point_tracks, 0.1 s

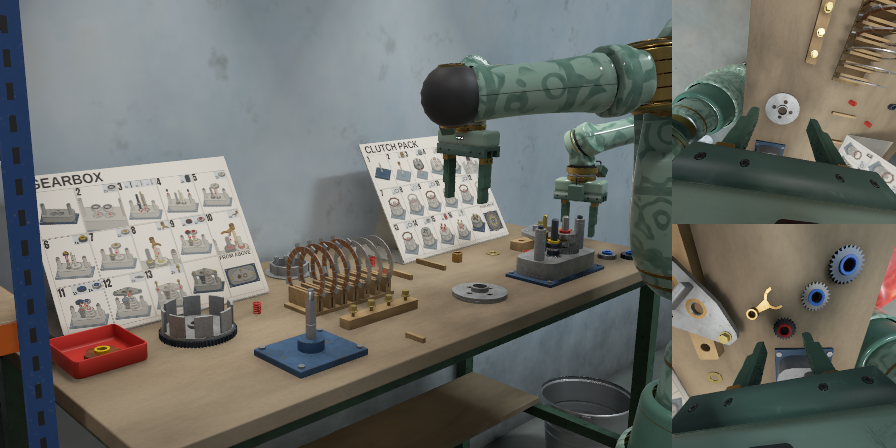R 571 15 1758, 1 98 22, 81 12 -57, 50. L 242 -56 1390, 0 98 22, -66 -17 73, 67. Base. Camera 466, 0 -98 -22
0: (580.4, 178.9, 1.732)
1: (562.4, 227.3, 1.778)
2: (592.1, 231.1, 1.738)
10: (467.7, 128.6, 1.364)
11: (446.9, 189.9, 1.422)
12: (483.6, 196.4, 1.358)
base: (0.000, 0.000, 0.000)

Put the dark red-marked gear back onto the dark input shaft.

0: (580.1, 188.7, 1.736)
1: (562.2, 236.8, 1.782)
2: (591.9, 240.7, 1.742)
10: (467.6, 128.6, 1.364)
11: (446.8, 189.9, 1.422)
12: (483.5, 196.5, 1.358)
